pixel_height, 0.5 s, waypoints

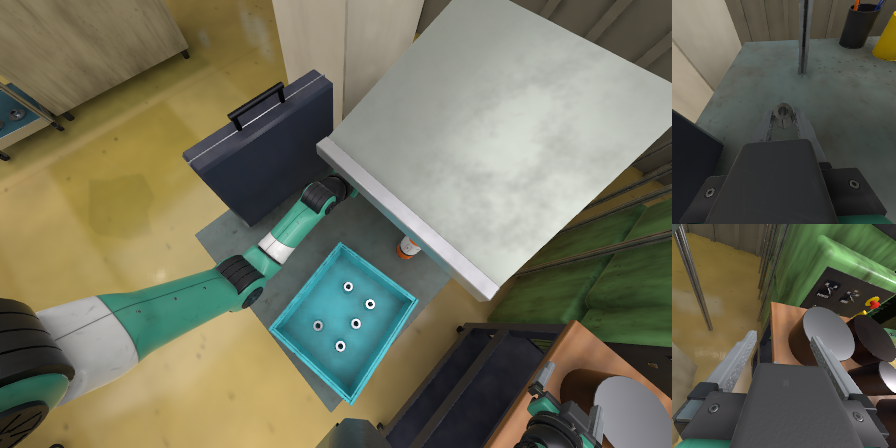R 483 593 -130, 77 54 33, 54 -29 -79, 80. L 93 615 414, 54 50 67, 78 0 -63, 31. Base. Camera 696, 0 93 36, 100 0 0

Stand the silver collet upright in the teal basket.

R570388102 L366168080500500500490 B353500501
